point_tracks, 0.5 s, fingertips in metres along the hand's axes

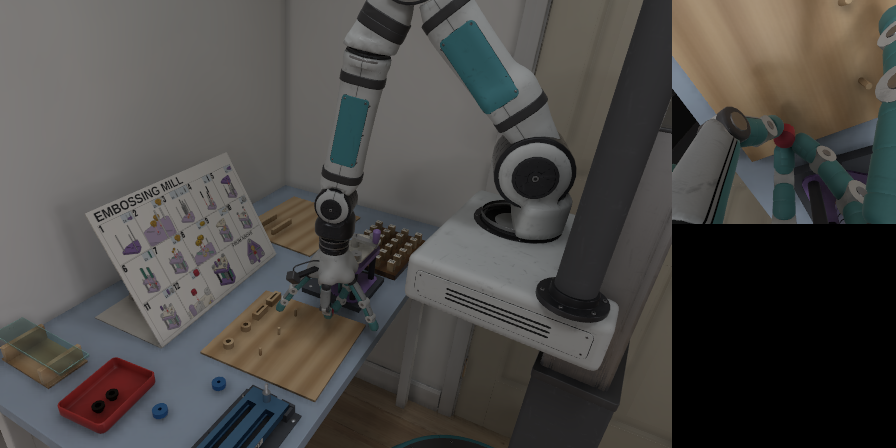R -12 180 1011, -5 88 46, 25 -44 86, 12, tips 0 -14 146, 100 -32 139, 9 12 146, -8 11 146, -100 -32 139. Base. Camera 686, 5 -88 -46
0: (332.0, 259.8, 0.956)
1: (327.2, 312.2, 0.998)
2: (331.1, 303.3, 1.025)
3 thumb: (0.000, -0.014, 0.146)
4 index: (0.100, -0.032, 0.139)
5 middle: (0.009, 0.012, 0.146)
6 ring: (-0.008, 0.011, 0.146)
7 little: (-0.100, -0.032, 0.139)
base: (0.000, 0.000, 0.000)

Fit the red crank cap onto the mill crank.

0: (341.4, 207.8, 0.947)
1: (337.4, 261.6, 0.994)
2: (339.1, 256.6, 1.011)
3 thumb: (0.000, 0.001, 0.136)
4 index: (0.090, -0.029, 0.145)
5 middle: (0.001, 0.001, 0.139)
6 ring: (-0.001, 0.000, 0.138)
7 little: (-0.090, -0.029, 0.145)
